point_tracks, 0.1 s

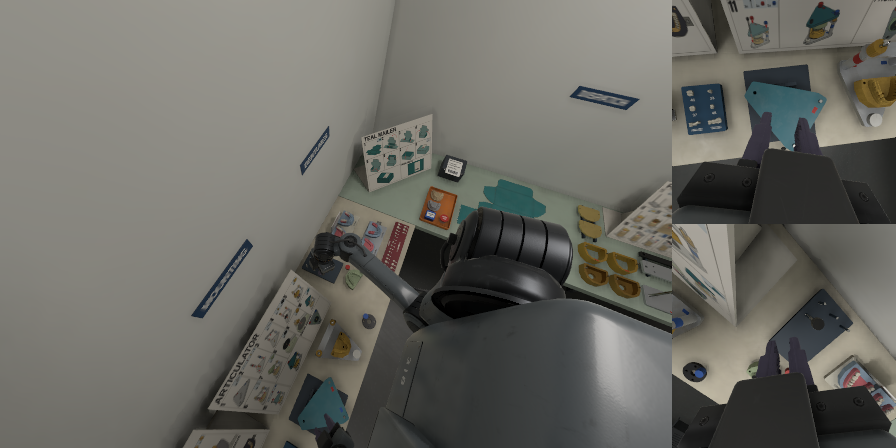R -62 179 891, -14 53 84, -50 -77 40, 16. L -36 602 666, -32 19 93, 66 -66 36, 32. Base. Camera 1019, 0 -48 -88
0: (322.0, 255.8, 0.790)
1: (321.5, 271.9, 0.883)
2: (317.3, 264.3, 0.898)
10: (336.0, 457.1, 0.555)
11: (328.7, 417.1, 0.675)
12: (316.9, 434.3, 0.657)
base: (0.000, 0.000, 0.000)

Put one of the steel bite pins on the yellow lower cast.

0: (318.5, 242.7, 0.813)
1: (317.2, 259.7, 0.906)
2: (314.1, 252.0, 0.922)
10: (335.9, 457.0, 0.555)
11: (328.7, 417.0, 0.676)
12: (316.9, 434.2, 0.657)
